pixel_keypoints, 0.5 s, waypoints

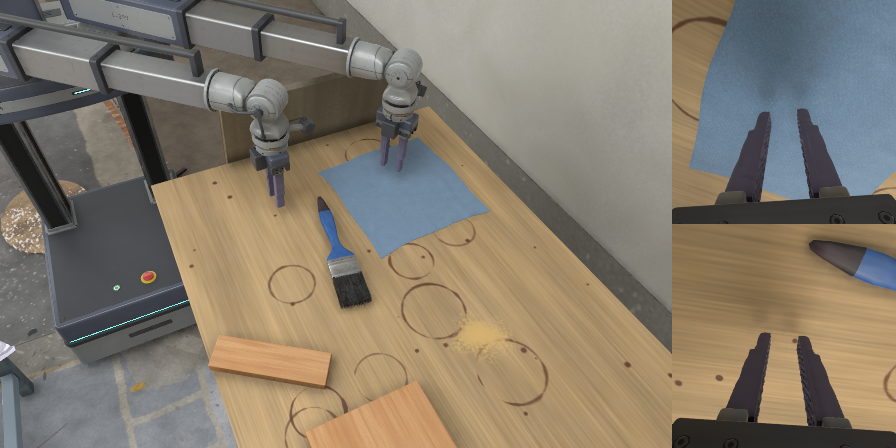R -126 -60 1094, -2 66 75, 47 66 -58, 27. L 126 -139 1169, -2 67 74, 85 40 -34, 27. Camera 1602, 1 -66 -75

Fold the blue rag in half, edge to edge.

R489340574484395567494413569 L588293575586365566576349574
